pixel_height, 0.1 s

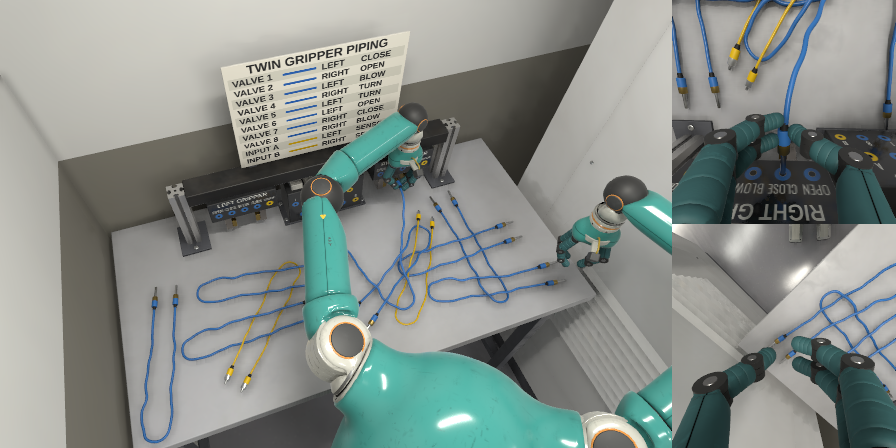R 565 920 556, 2 100 -1, -93 3 36, 15, tips 0 -17 146, 12 15 146, -12 15 146. L 197 996 840, 1 100 -2, -95 0 -31, 5, tips 0 12 144, 12 -8 146, -12 -12 146. Base. Camera 1128, 2 82 58, 100 -2 0

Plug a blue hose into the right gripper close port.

R574259208500500500501t500500500i500500500m500500500 L398182131500500500495t500483492i500514493m500515493 B500500500
